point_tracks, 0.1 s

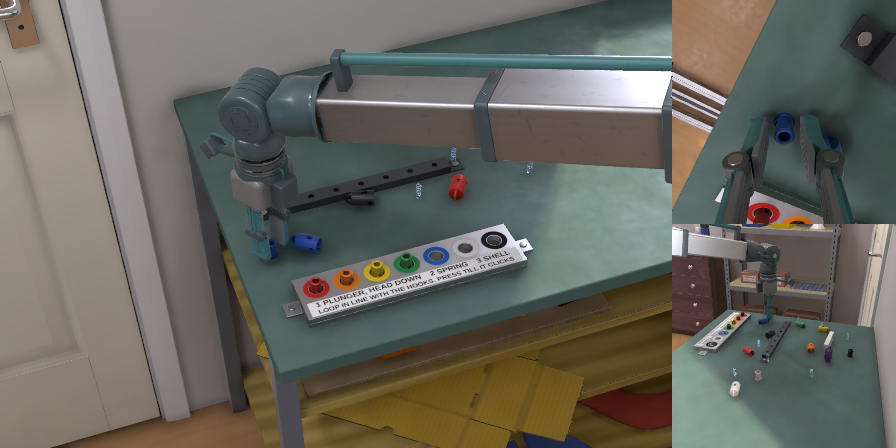R -89 23 1521, 5 74 68, 62 -55 56, 25. Base. Camera 1059, -5 -74 -67
0: (261.3, 171.9, 1.440)
1: (258.4, 249.0, 1.508)
2: (280.1, 230.4, 1.534)
base: (0.000, 0.000, 0.000)

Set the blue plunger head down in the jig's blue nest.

0: (261.5, 172.0, 1.440)
1: (262.2, 246.0, 1.513)
2: (276.7, 233.6, 1.529)
